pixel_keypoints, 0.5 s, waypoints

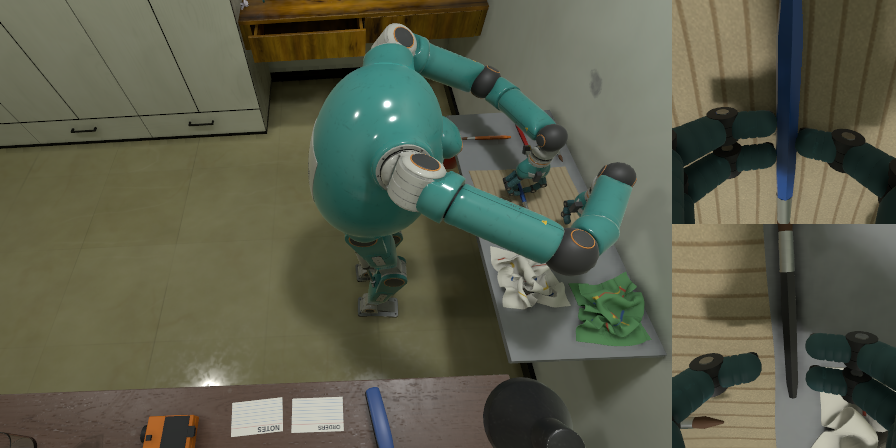R 664 16 1080, 5 53 85, 4 85 -53, 26, tips 0 -22 129, 12 21 131, -12 21 131. L 578 -101 1194, 4 54 84, 100 -1 -5, 10, tips 0 15 130, 12 -12 130, -12 -11 131. Base. Camera 1840, -5 -53 -85

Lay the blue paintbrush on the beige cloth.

R752471500728499498732515502t500500500i500500499m500500499 L694422515682459513676459513t500497499i500501500m500503499
